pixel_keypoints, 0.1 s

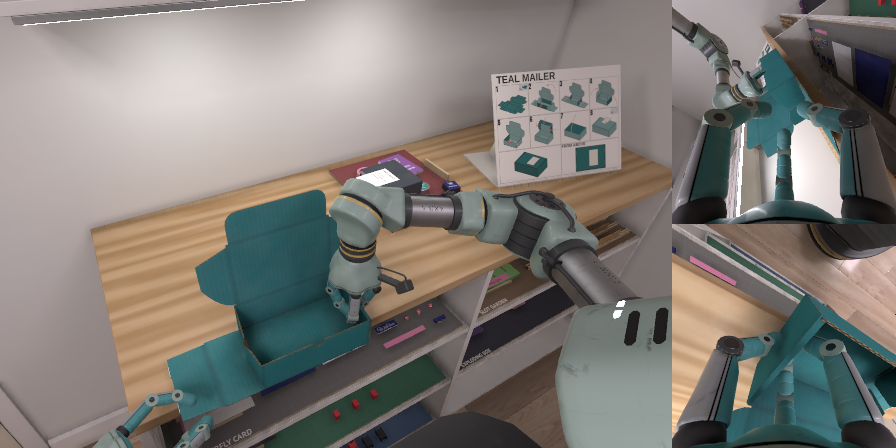R 30 161 799, -3 78 62, -87 29 -41, 1, tips 0 -10 143, 5 6 142, -6 6 142. L -200 279 621, 71 -32 63, -11 83 55, 33, tips 0 26 145, 21 -12 144, -21 -12 144. Base. Camera 650, 3 -79 -62

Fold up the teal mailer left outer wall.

R519563507524627510507638502t500520487i477483480m522484480 L278862547361804545358767537t500505502i505497502m495497502 B500500500
